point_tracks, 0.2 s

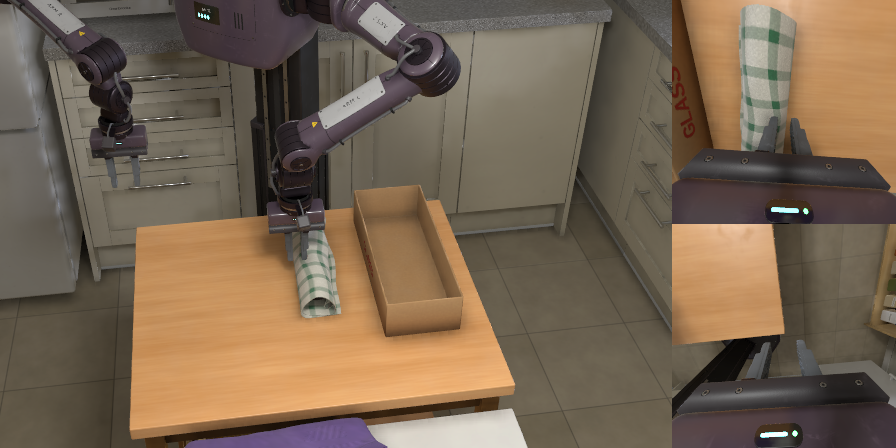R -446 -93 1954, 0 80 61, -99 8 -10, 36. L -80 60 1896, 0 79 61, -99 7 -10, 18. Base. Camera 1265, 0 -79 -61
0: (116.5, 130.6, 1.881)
1: (138.1, 178.1, 1.957)
2: (111.3, 180.1, 1.951)
10: (294.5, 205.4, 1.823)
11: (286.9, 253.0, 1.895)
12: (305.0, 251.6, 1.898)
base: (0.000, 0.000, 0.000)

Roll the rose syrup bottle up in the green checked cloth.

0: (116.6, 130.5, 1.881)
1: (138.2, 178.1, 1.957)
2: (111.4, 180.0, 1.951)
10: (306.6, 203.9, 1.825)
11: (298.5, 251.4, 1.896)
12: (316.7, 250.0, 1.900)
